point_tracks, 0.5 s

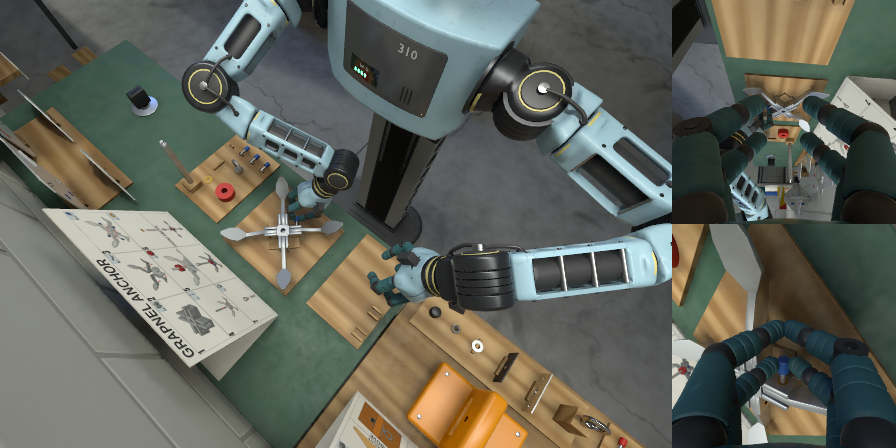R -102 -35 894, -52 37 77, 85 10 52, 0, tips 19 -5 130, 19 6 130, -19 11 131, -19 -12 131. L 95 89 621, -40 9 91, -58 74 -33, 30, tips 18 23 131, 19 -23 131, -19 -24 131, -19 23 131. Base. Camera 843, 3 -38 -92
0: (318.3, 189.7, 0.801)
1: (293.2, 209.3, 0.888)
2: (300.0, 210.2, 0.899)
3: (0.019, -0.005, 0.130)
4: (0.019, 0.006, 0.130)
5: (-0.019, 0.011, 0.131)
6: (-0.019, -0.012, 0.131)
10: (429.0, 274.5, 0.512)
11: (379.1, 282.0, 0.613)
12: (393.3, 260.7, 0.629)
13: (0.018, 0.023, 0.131)
14: (0.019, -0.023, 0.131)
15: (-0.019, -0.024, 0.131)
16: (-0.019, 0.023, 0.131)
base: (0.000, 0.000, 0.000)

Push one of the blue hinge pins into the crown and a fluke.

0: (318.5, 190.4, 0.801)
1: (293.4, 210.0, 0.888)
2: (300.2, 210.9, 0.899)
3: (0.019, 0.009, 0.123)
4: (0.019, -0.016, 0.117)
5: (-0.019, -0.014, 0.118)
6: (-0.019, 0.012, 0.118)
10: (429.0, 274.6, 0.512)
11: (379.1, 282.1, 0.613)
12: (393.3, 260.8, 0.629)
